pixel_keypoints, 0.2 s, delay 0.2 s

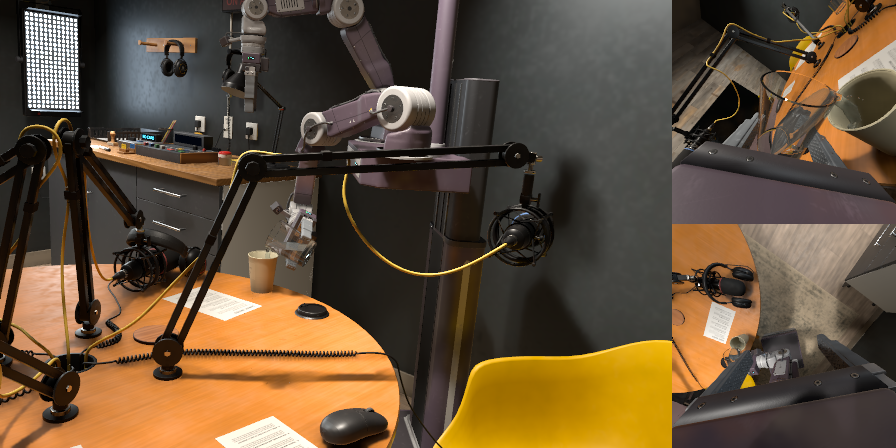R -237 -324 1651, -7 97 21, -7 -22 97, 110. L -91 66 1449, 4 37 -93, -46 83 31, 73. Camera 497, 7 -97 -21

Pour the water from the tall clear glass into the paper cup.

R416259500413326500416324500 L462510500456557497468513500
